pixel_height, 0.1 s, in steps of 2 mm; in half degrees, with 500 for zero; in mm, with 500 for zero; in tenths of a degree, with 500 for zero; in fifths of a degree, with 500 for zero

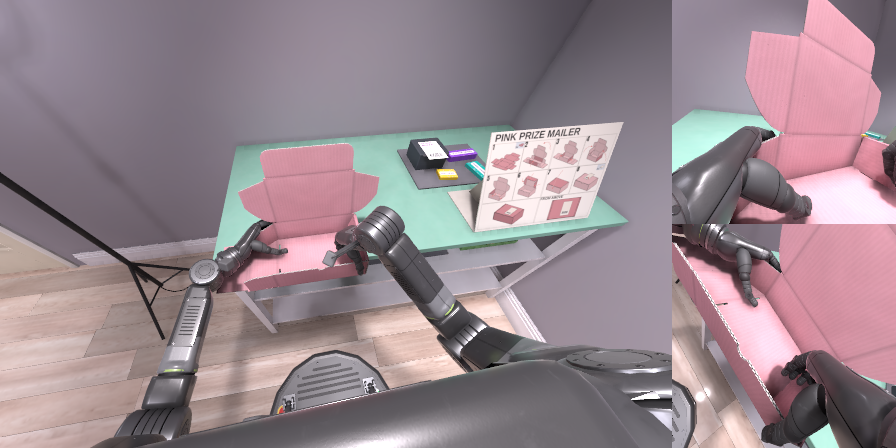R 43 543 305, 14 98 -12, -51 17 84, 75, tips 15 1 125, 21 90 126, 4 93 126, -12 89 121, -25 93 108. L -162 565 395, 81 49 30, 9 42 -91, 73, tips 26 -3 123, 21 -92 126, 4 -92 126, -12 -93 122, -27 -95 107. Base. Head -10 50. Camera 1390, 0 78 62, 100 -1 0

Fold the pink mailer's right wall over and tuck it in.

R350259421498501500502t499499500i500501500m500500500r500500500l498498501 L283239406500500501513t485513497i500500500r500500500l499500499 B500500500
